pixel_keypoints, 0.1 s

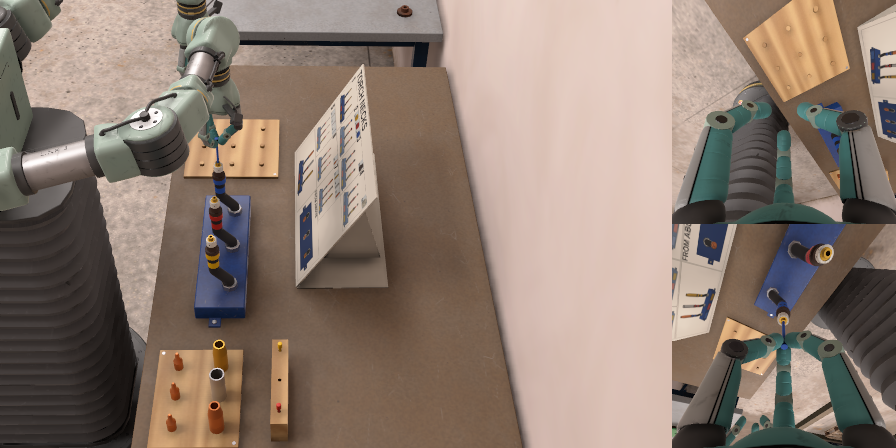R -240 -171 1721, -7 69 72, -100 -2 -8, 3, tips 0 -9 145, 9 5 146, -8 4 146. L -302 -334 1876, -3 69 72, 100 0 5, 35, tips 0 26 146, 22 -13 146, -22 -13 146. Base. Camera 1375, 3 -69 -72

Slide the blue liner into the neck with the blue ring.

R380317512385388512377387512t500512493i484490489m516492490 L358202500377272500349272500t500499500i500501499m500501500 B500500500
